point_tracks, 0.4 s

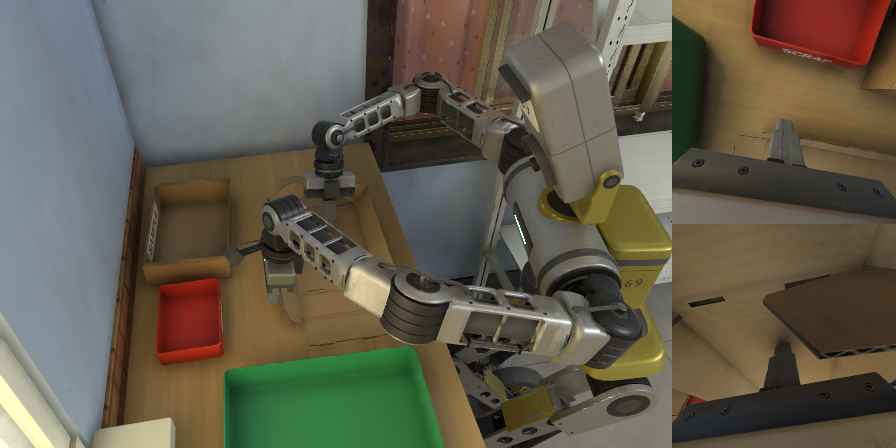R -16 3 1340, 0 95 31, 98 -6 20, 0. L -121 139 1115, -16 74 66, -18 -68 71, 0. Base. Camera 940, -1 -73 -69
0: (328.1, 173.5, 1.302)
1: (323.9, 224.5, 1.338)
2: (332.4, 223.9, 1.342)
10: (278.0, 251.3, 1.037)
11: (271.5, 291.2, 1.123)
12: (272.6, 299.1, 1.108)
base: (0.000, 0.000, 0.000)

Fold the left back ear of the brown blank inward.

0: (327.9, 178.6, 1.312)
1: (324.0, 228.8, 1.349)
2: (332.5, 228.2, 1.353)
10: (292.5, 259.1, 1.060)
11: (285.7, 297.7, 1.146)
12: (286.8, 305.6, 1.131)
